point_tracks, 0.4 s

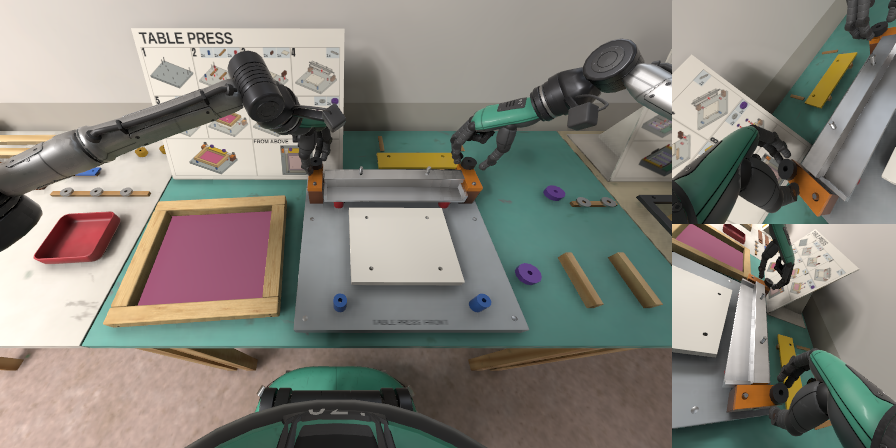R 289 -136 524, 0 58 81, -87 -40 29, 35, tips 15 22 125, 24 72 125, 6 71 125, -10 40 65, -22 40 58. L -44 -133 524, 0 58 82, -42 74 -53, 36, tips 15 -21 124, 24 -72 125, 6 -71 126, -10 -41 64, -22 -40 58. Base. Head 0 46. Camera 440, 0 -57 -82
0: (501.6, 104.4, 0.426)
1: (484.2, 163.5, 0.516)
2: (457.6, 155.0, 0.532)
3: (0.015, 0.022, 0.125)
4: (0.024, 0.072, 0.125)
5: (0.006, 0.071, 0.125)
6: (-0.010, 0.040, 0.065)
7: (-0.022, 0.040, 0.058)
10: (309.6, 106.3, 0.426)
11: (308.0, 168.8, 0.509)
12: (320.1, 153.0, 0.539)
13: (0.015, -0.021, 0.124)
14: (0.024, -0.072, 0.125)
15: (0.006, -0.071, 0.126)
16: (-0.010, -0.041, 0.064)
17: (-0.022, -0.040, 0.058)
base: (0.000, 0.000, 0.000)
head: (0.001, 0.808)

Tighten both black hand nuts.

0: (500.5, 104.7, 0.427)
1: (479.9, 155.8, 0.532)
2: (459.4, 162.5, 0.519)
7: (-0.021, 0.039, 0.059)
10: (310.4, 105.7, 0.428)
11: (320.4, 168.1, 0.511)
12: (309.6, 152.6, 0.540)
13: (0.016, -0.021, 0.124)
16: (-0.010, -0.040, 0.065)
17: (-0.022, -0.040, 0.059)
